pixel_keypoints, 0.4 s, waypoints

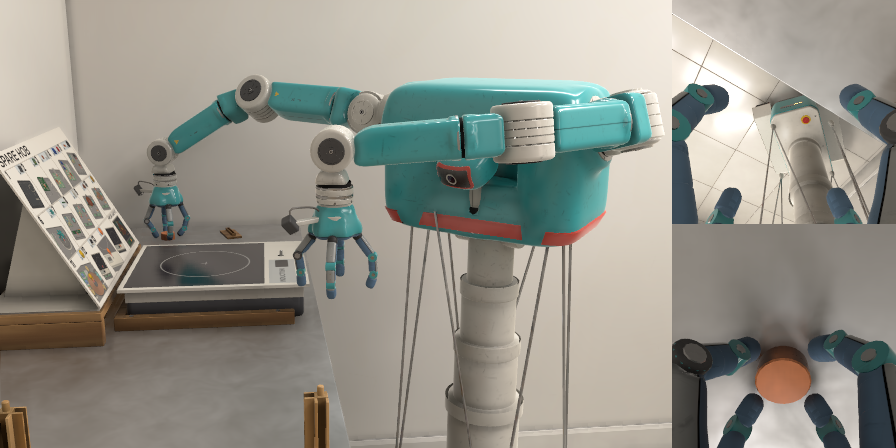R -438 22 1931, 0 97 24, 94 -9 34, 46, tips 0 -30 123, 30 0 123, 0 30 123, -30 0 123. L 0 90 1195, 1 97 24, -99 -2 12, 96, tips 0 55 124, 54 0 123, 0 -55 124, -55 0 124. Base. Camera 1296, 0 -97 -24

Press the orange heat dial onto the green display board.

R330444500322513501343510499t500506500i493500500m500495500r507500500 L498474500463580500536583500t500500500i500500500m500500500r500500500 B500500500
